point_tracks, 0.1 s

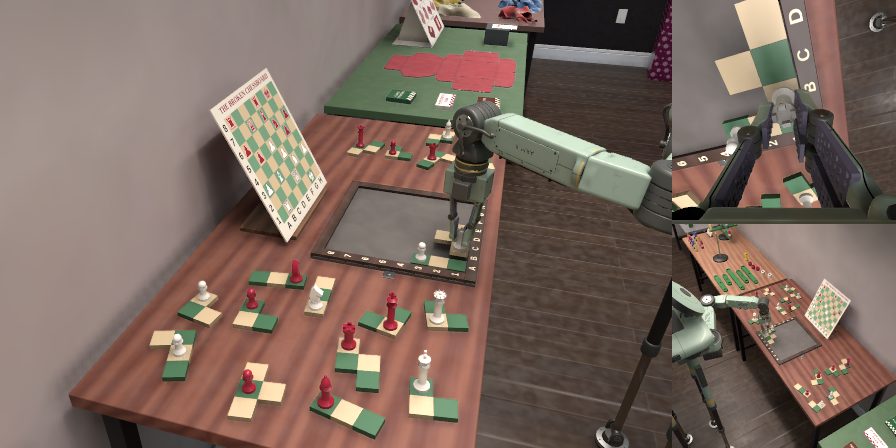R 262 18 1217, -1 85 53, 85 29 -45, 19. Base. Camera 731, 1 -85 -53
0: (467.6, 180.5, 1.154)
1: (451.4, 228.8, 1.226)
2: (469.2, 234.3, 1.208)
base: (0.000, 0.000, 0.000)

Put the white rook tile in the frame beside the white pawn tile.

0: (467.2, 183.2, 1.157)
1: (455.4, 232.5, 1.225)
2: (464.4, 235.3, 1.216)
